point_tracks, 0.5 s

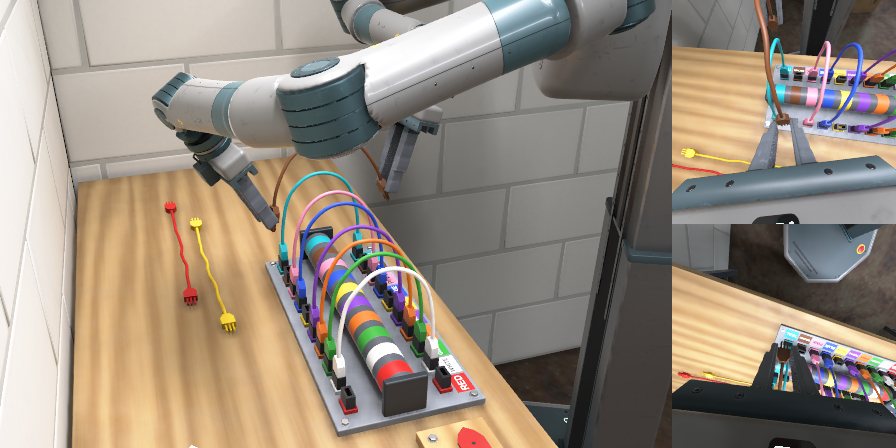R 97 -77 1358, -27 91 31, 47 41 -78, 23. L -123 -13 1243, 42 65 63, 54 38 -75, 23. Base. Camera 710, -1 -89 -46
0: (405.8, 121.0, 1.321)
1: (380.6, 177.8, 1.375)
2: (392.6, 186.0, 1.341)
10: (228.4, 166.5, 1.167)
11: (269.8, 220.2, 1.226)
12: (258.2, 210.9, 1.259)
base: (0.000, 0.000, 0.000)

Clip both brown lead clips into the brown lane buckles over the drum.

0: (422.9, 159.9, 1.273)
1: (380.8, 211.3, 1.307)
2: (384.7, 216.1, 1.290)
10: (224.2, 188.6, 1.183)
11: (272.3, 235.2, 1.238)
12: (269.6, 229.9, 1.254)
